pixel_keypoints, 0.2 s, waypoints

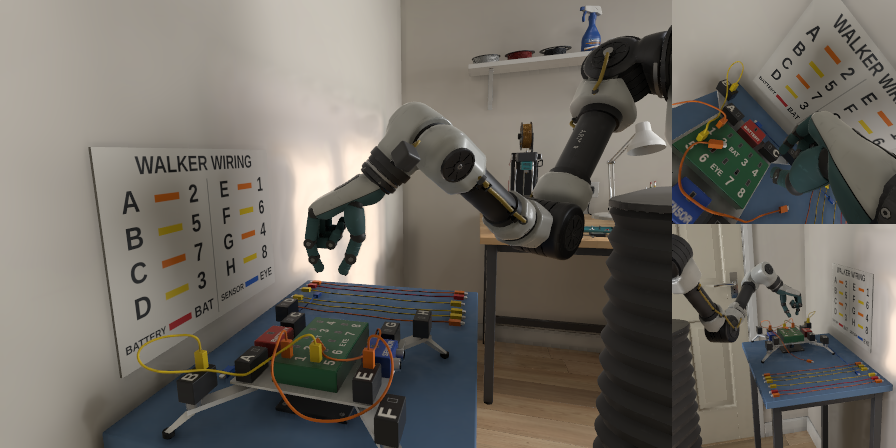R -7 59 580, -7 97 23, -99 -10 11, 10, tips 15 29 125, 15 65 125, 6 44 74, -10 40 66, -22 39 60. Base. Camera 324, -4 -99 -16

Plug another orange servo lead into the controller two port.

R498441432504564466480561462t500500500i500500500m500500500r500500499l500501499 B500500500
